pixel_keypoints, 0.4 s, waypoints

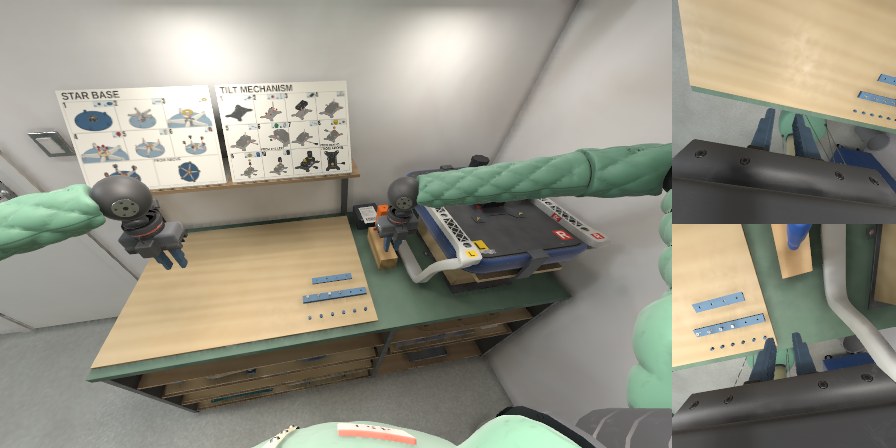R 178 73 723, 0 73 68, 99 -11 11, 24. L -415 102 580, 0 73 68, 99 -11 12, 26. Base. Head -6 43. Camera 1531, 0 -73 -69

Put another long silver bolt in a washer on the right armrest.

R525536575515572567528569567 L314508499349555500330559499
